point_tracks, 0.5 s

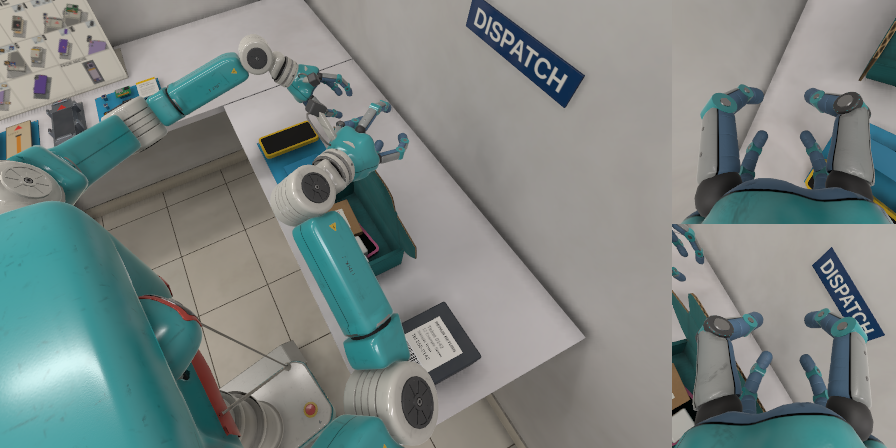R 76 -158 621, 56 -57 60, 82 46 -34, 62, tips 0 -38 123, 38 0 123, 0 37 123, -29 0 122. L 4 -289 880, 81 31 51, 0 86 -51, 62, tips 0 38 123, 37 0 123, 0 -38 123, -38 0 123. Base. Camera 792, -6 -51 -86
0: (340.4, 162.8, 0.549)
1: (359.5, 120.4, 0.635)
2: (401.5, 138.4, 0.607)
3: (0.000, -0.038, 0.123)
4: (0.038, 0.000, 0.123)
5: (0.000, 0.037, 0.123)
6: (-0.029, 0.000, 0.122)
10: (293.2, 76.2, 0.819)
11: (336.8, 113.9, 0.859)
12: (336.7, 90.2, 0.901)
13: (0.000, 0.038, 0.123)
14: (0.037, 0.000, 0.123)
15: (0.000, -0.038, 0.123)
16: (-0.038, 0.000, 0.123)
base: (0.000, 0.000, 0.000)

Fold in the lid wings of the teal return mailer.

0: (322.2, 184.6, 0.576)
1: (343.2, 140.9, 0.661)
2: (382.5, 159.3, 0.634)
6: (-0.054, 0.000, 0.123)
10: (293.9, 76.2, 0.821)
11: (337.2, 113.9, 0.860)
12: (337.2, 90.2, 0.903)
13: (0.000, 0.037, 0.123)
14: (0.038, 0.000, 0.123)
